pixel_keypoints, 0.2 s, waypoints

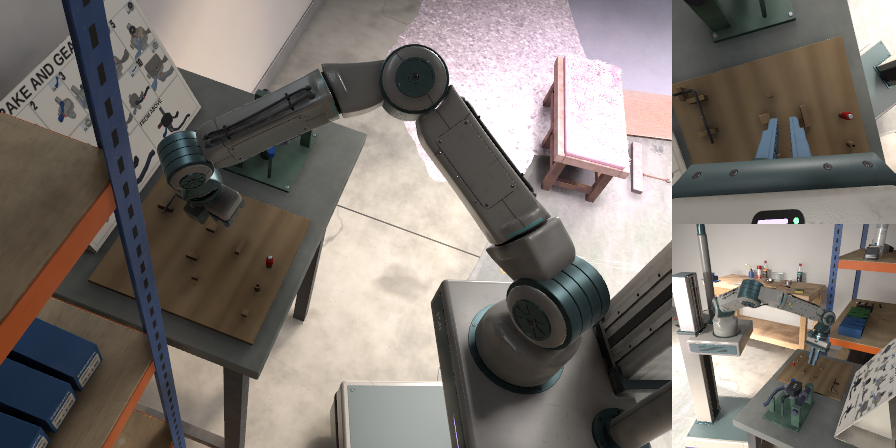R -207 -13 1132, 7 37 93, 86 45 -25, 13. Base. Camera 1861, 14 -58 -80

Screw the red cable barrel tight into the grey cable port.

R388478484389500487406505494 B500500500
